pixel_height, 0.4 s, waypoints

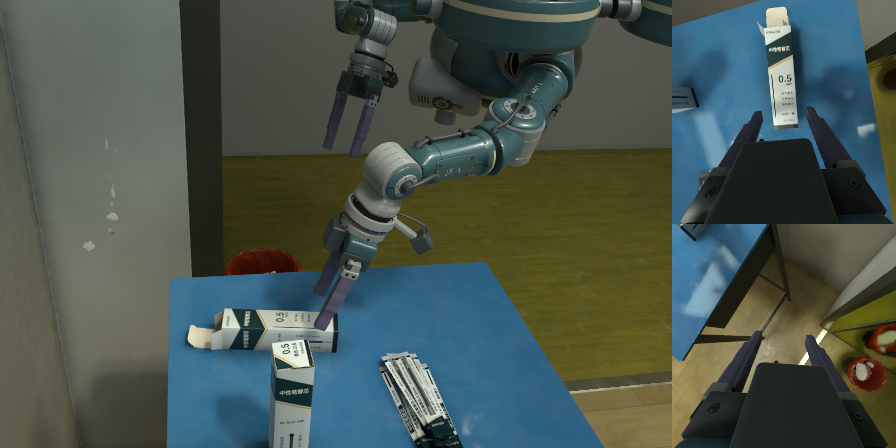R 53 560 1158, -22 89 -39, -64 17 75, 64. L 27 608 749, -32 95 -1, -4 0 100, 64. Camera 682, 4 53 84, 100 -8 0

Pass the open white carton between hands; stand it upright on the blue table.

R340148119500500499500 L321305070500500500500
